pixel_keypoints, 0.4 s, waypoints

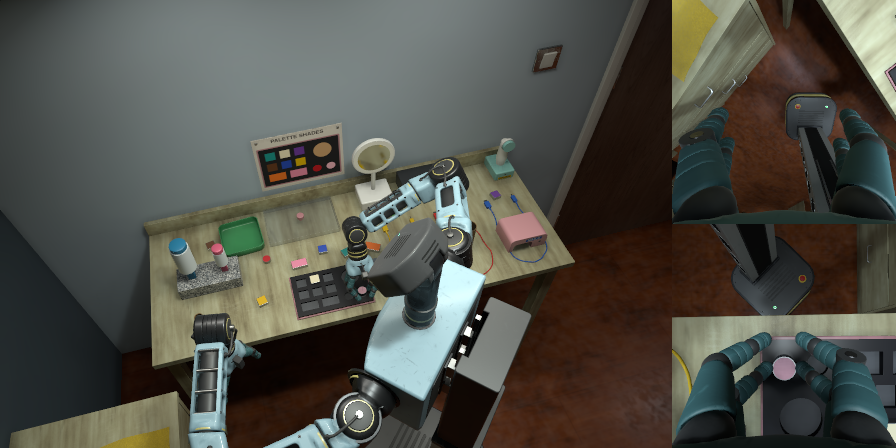R 85 211 1628, 14 87 47, -97 21 -10, 24, tips 19 -20 131, 19 20 131, -19 21 131, -19 -20 131. L -243 359 1263, 6 63 77, 52 -68 52, 112, tips 19 66 131, 19 -66 131, -19 -66 131, -19 66 131. Base. Camera 1440, -5 -63 -78

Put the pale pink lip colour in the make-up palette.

R522554503532600502520603503t500501500i500500500m500497499r500504499 L388688500415688500381756500
